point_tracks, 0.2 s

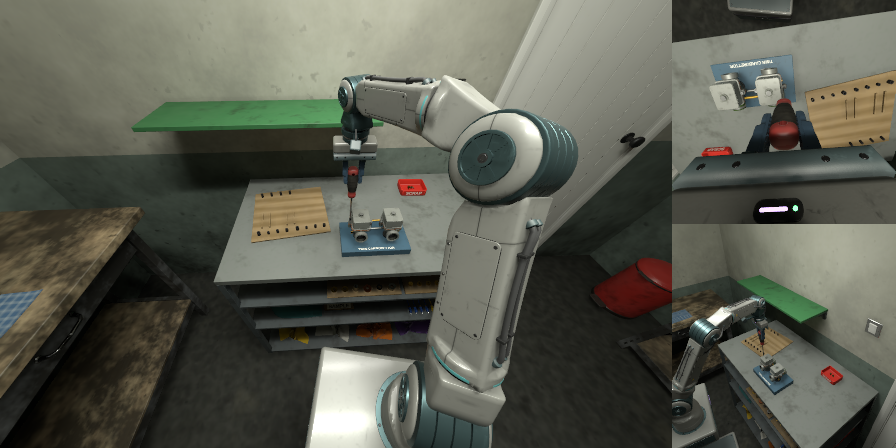R 49 -133 657, 0 68 73, -100 2 -1, 31. Camera 672, 0 -69 -72
0: (354.1, 138.3, 0.569)
1: (360.4, 177.4, 0.657)
2: (343.0, 177.8, 0.657)

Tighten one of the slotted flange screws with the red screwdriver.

0: (352.9, 138.8, 0.572)
1: (357.6, 179.9, 0.652)
2: (344.3, 176.1, 0.666)
